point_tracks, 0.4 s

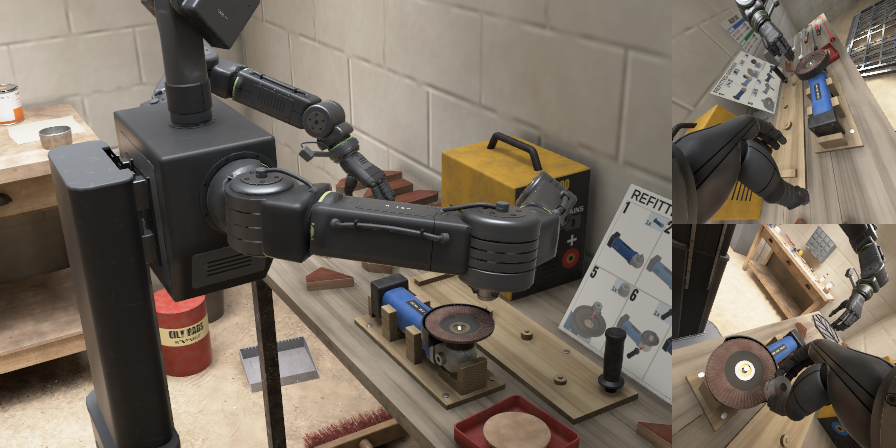R 249 106 1413, 6 91 41, -72 -25 65, 22, tips 13 22 104, 20 55 105, 5 57 105, -8 35 47, -18 35 43. L 60 -23 1690, 5 91 41, -84 -18 52, 62, tips 13 -2 104, 17 -76 105, 3 -77 105, -10 -77 102, -23 -76 91. Base. Camera 856, -5 -91 -41
0: (486.1, 221.0, 1.364)
1: (495.8, 290.8, 1.399)
2: (474.8, 283.4, 1.426)
3: (0.013, 0.022, 0.104)
4: (0.020, 0.055, 0.105)
5: (0.005, 0.057, 0.105)
6: (-0.008, 0.035, 0.047)
7: (-0.018, 0.035, 0.043)
10: (362.8, 154.0, 1.641)
11: (347.7, 207.5, 1.711)
12: (383.0, 214.9, 1.669)
13: (0.013, -0.002, 0.104)
14: (0.017, -0.076, 0.105)
15: (0.003, -0.077, 0.105)
16: (-0.010, -0.077, 0.102)
17: (-0.023, -0.076, 0.091)
base: (0.000, 0.000, 0.000)

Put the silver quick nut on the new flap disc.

0: (461.3, 227.5, 1.353)
1: (468.5, 295.3, 1.397)
2: (452.7, 292.4, 1.408)
3: (0.014, 0.035, 0.100)
4: (0.019, 0.050, 0.103)
5: (0.005, 0.049, 0.103)
10: (362.9, 154.1, 1.641)
11: (347.8, 207.6, 1.712)
12: (383.2, 215.0, 1.669)
17: (-0.023, -0.078, 0.090)
